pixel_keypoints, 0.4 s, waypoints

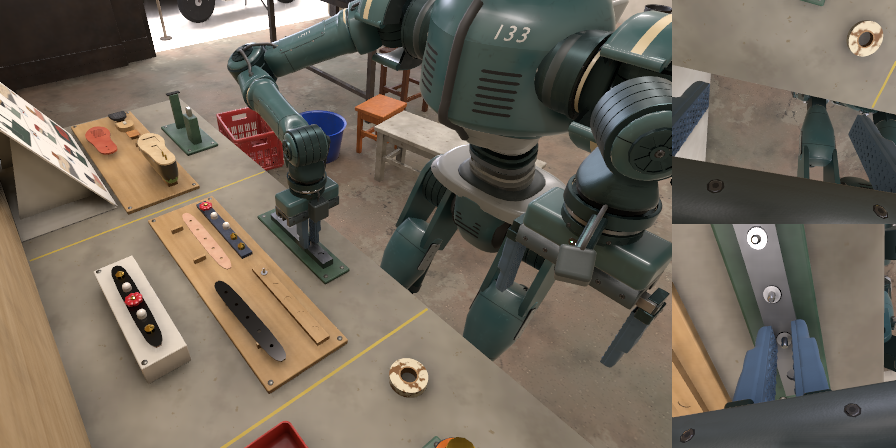R -53 29 883, -1 76 65, 79 -39 47, 13. L 226 91 463, 0 77 64, -61 -50 61, 110. Base. Camera 617, 0 -77 -64

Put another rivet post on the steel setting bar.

R469440492463522491479510494 L761496500 B500500500
